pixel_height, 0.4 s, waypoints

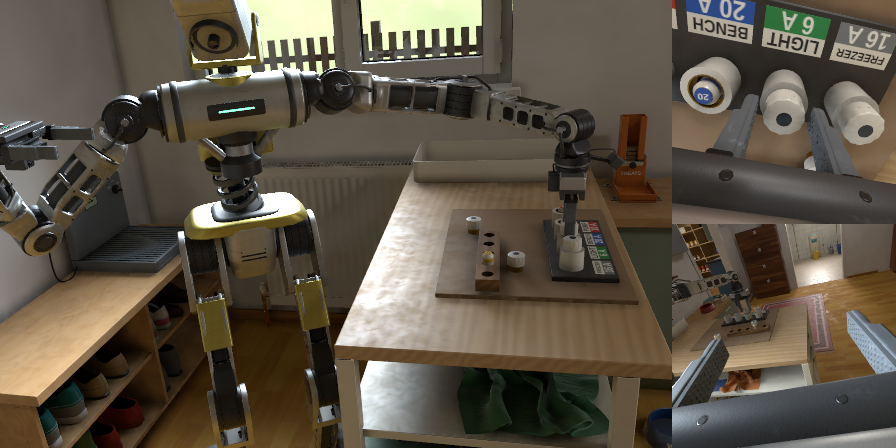R -460 211 1018, 99 7 -11, -11 1 -99, 110. L 443 515 1224, 0 100 0, -28 0 -96, 47. Base. Camera 599, -3 36 93, 100 9 0

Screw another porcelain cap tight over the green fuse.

L568224084500412500500 B500500500
